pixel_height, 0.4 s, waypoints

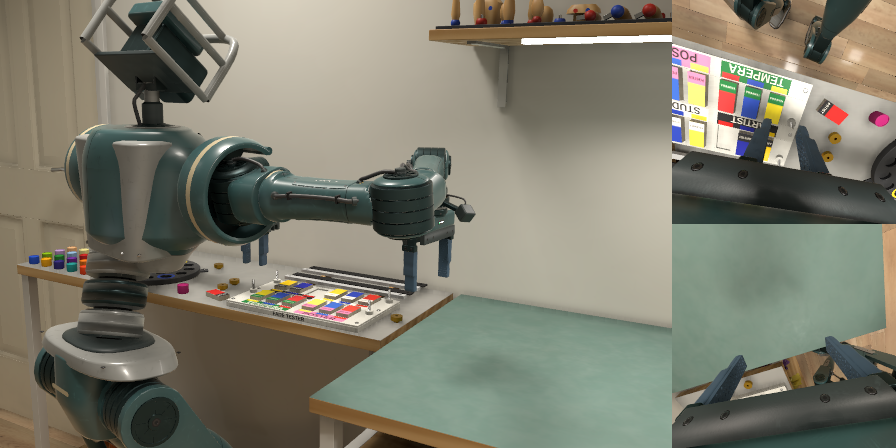R 172 352 1279, 1 100 0, -61 1 -80, 110. L -188 408 1636, 0 100 0, -88 0 47, 35. Base. Camera 514, 0 19 98, 100 -1 0

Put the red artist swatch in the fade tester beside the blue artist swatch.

R426276163500500500500 L254258106500500500500 B489526591
